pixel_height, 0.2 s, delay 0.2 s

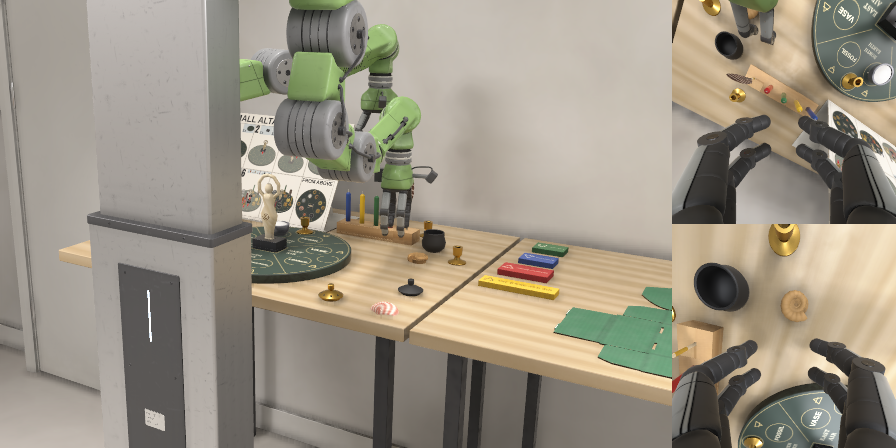R 145 489 1755, 0 100 0, -23 0 -97, 57, tips 18 -37 146, 18 37 146, -18 36 146, -18 -36 146. L 109 338 1941, -1 100 -1, -100 -1 0, 30, tips 18 23 147, 18 -23 146, -18 -23 146, -18 23 146. Base. Camera 563, 0 27 96, 100 -1 0

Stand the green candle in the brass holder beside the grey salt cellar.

R416238053500452500501t500499500i500500500m500499500r500501500 L377179143500500499501t500500500i500500500m500500500r500500500 B500500500
